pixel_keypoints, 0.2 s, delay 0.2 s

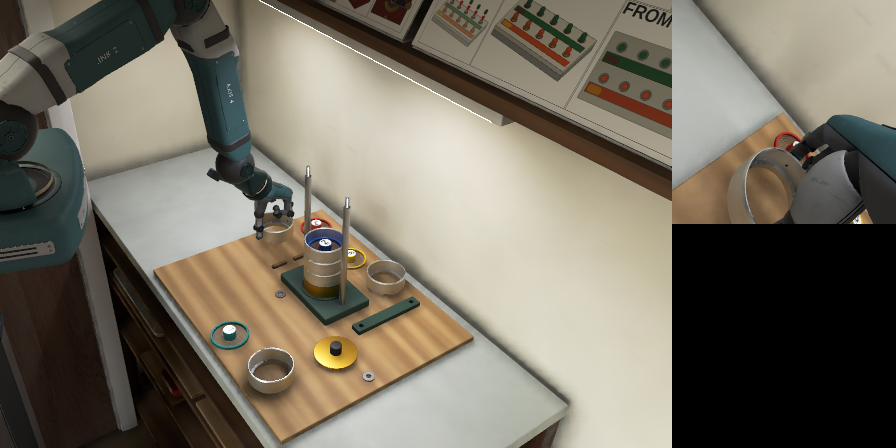R -136 3 1496, -3 82 57, 69 -39 61, 51, tips 16 1 125, 15 91 125, 7 43 67. Base. Camera 928, 3 -82 -57

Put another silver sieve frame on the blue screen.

R434423431425504438447489431t501526499i501473498m500500497 B500500500
